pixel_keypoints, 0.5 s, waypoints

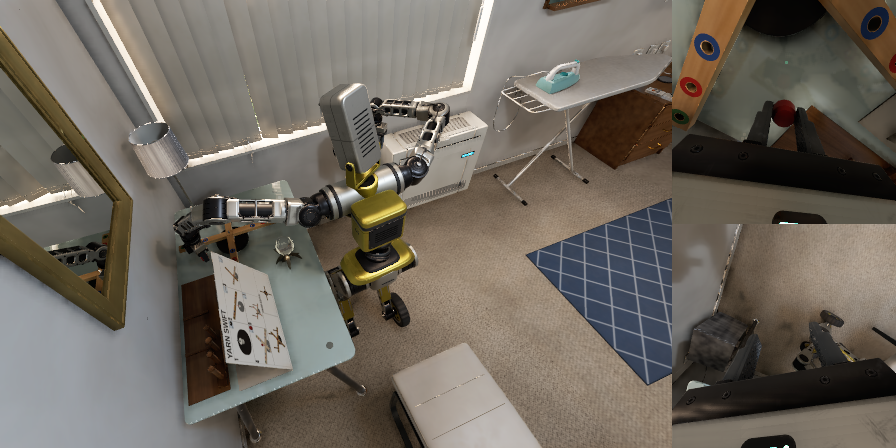R 193 -400 1623, 7 64 76, 89 31 -34, 64. L -574 142 1405, 7 65 76, 70 51 -50, 29. Base. Camera 1947, -7 -64 -76

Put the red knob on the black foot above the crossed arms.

R538349500529377500545383500 L372486531384514535380512523 B500500500
